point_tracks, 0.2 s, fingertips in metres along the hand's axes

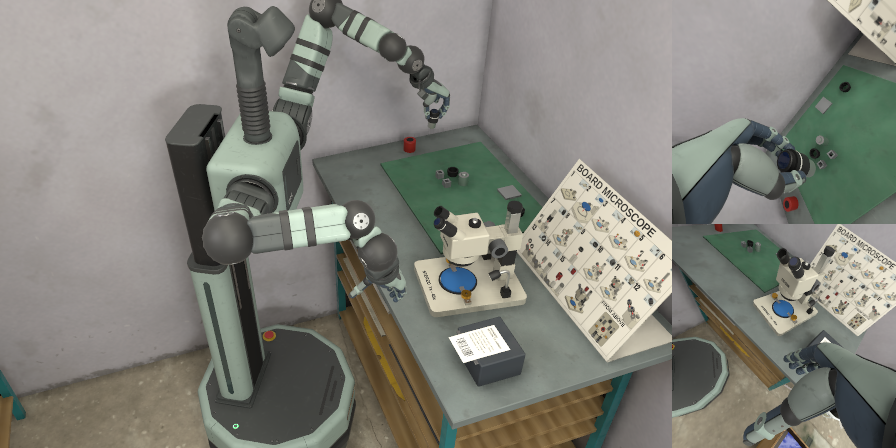R 76 141 1319, -43 59 68, 83 -3 55, 81, tips 13 -10 103, 18 89 104, 3 90 105, -11 90 102. L 271 -303 1762, -7 72 69, -92 21 -32, 22, tips 12 -22 104, 19 -57 105, 4 -56 105, -8 -36 47. Base. Camera 1209, -4 -77 -64
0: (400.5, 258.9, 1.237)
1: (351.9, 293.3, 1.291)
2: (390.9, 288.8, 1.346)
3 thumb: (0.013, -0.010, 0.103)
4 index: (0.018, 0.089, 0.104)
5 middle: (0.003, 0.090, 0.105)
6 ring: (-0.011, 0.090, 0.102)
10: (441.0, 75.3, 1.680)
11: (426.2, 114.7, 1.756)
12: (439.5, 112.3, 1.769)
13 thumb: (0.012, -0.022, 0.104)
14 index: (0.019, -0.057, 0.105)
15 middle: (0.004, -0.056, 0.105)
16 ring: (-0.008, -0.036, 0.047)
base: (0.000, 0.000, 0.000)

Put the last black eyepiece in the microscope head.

0: (400.3, 259.7, 1.236)
1: (351.7, 294.0, 1.291)
2: (390.7, 289.4, 1.346)
5 middle: (0.003, 0.089, 0.105)
10: (443.0, 88.6, 1.620)
11: (430.2, 124.5, 1.711)
12: (440.3, 124.8, 1.712)
13 thumb: (0.014, -0.052, 0.092)
14 index: (0.017, -0.039, 0.099)
15 middle: (0.004, -0.041, 0.099)
16 ring: (-0.008, -0.035, 0.047)
